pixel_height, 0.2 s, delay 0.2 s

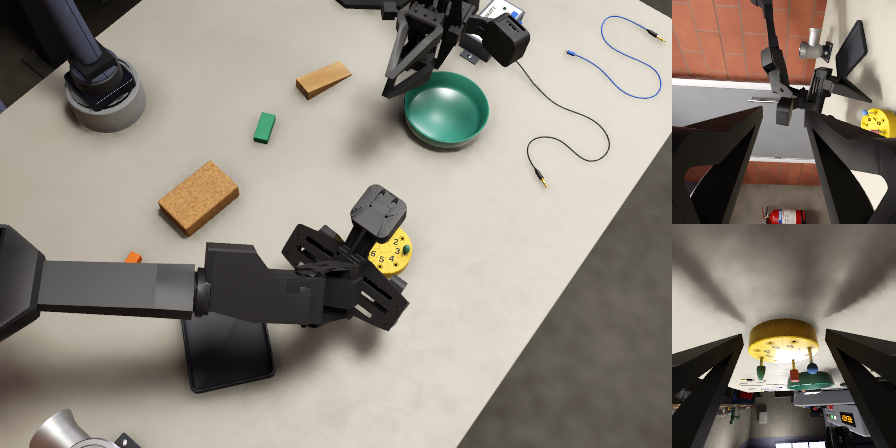R 73 779 314, 36 79 49, -80 -1 61, 66. L 93 625 476, -48 0 -88, 1 100 0, 34. Camera 807, 4 90 43, 100 -4 0

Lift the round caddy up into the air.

R369261021501500499500 L394080183
